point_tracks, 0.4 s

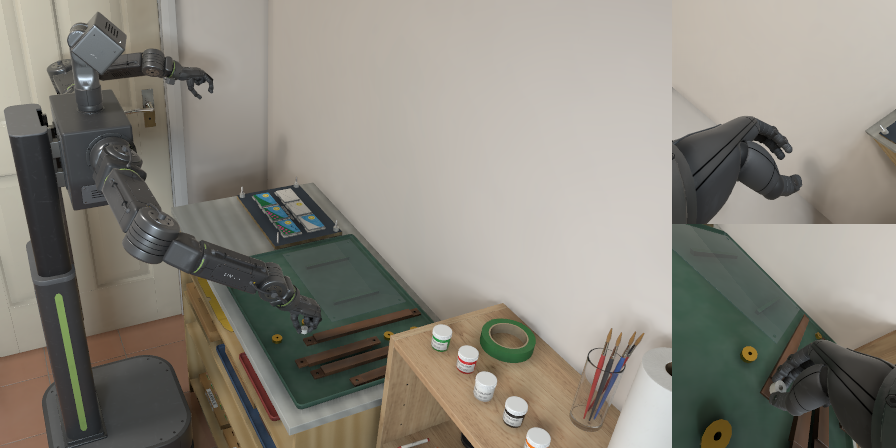R -79 258 1695, -6 85 52, 90 -18 41, 11, tips 12 27 105, 21 49 106, 5 51 105, -8 34 50, -18 33 45. L -440 -440 2285, 31 68 67, -80 56 -20, 28, tips 13 -19 104, 20 -59 105, 5 -60 106, -8 -34 56, -18 -33 50. Base. Camera 2000, 6 -85 -52
0: (305.0, 288.1, 1.633)
1: (297.6, 328.4, 1.689)
2: (308.9, 325.4, 1.702)
3: (0.012, 0.027, 0.105)
4: (0.021, 0.049, 0.106)
5: (0.005, 0.051, 0.105)
6: (-0.008, 0.034, 0.050)
7: (-0.018, 0.033, 0.045)
10: (187.5, 61.9, 2.205)
11: (197.6, 95.6, 2.280)
12: (209.7, 88.0, 2.290)
13: (0.013, -0.019, 0.104)
14: (0.020, -0.059, 0.105)
15: (0.005, -0.060, 0.106)
16: (-0.008, -0.034, 0.056)
17: (-0.018, -0.033, 0.050)
base: (0.000, 0.000, 0.000)

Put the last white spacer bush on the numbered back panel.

0: (295.4, 255.4, 1.748)
1: (290.8, 293.6, 1.807)
2: (297.7, 291.9, 1.815)
3: (0.014, 0.041, 0.101)
4: (0.019, 0.042, 0.104)
5: (0.005, 0.045, 0.103)
6: (-0.008, 0.034, 0.048)
7: (-0.018, 0.034, 0.043)
10: (187.7, 62.0, 2.206)
11: (197.8, 95.7, 2.281)
12: (209.9, 88.1, 2.291)
16: (-0.008, -0.033, 0.055)
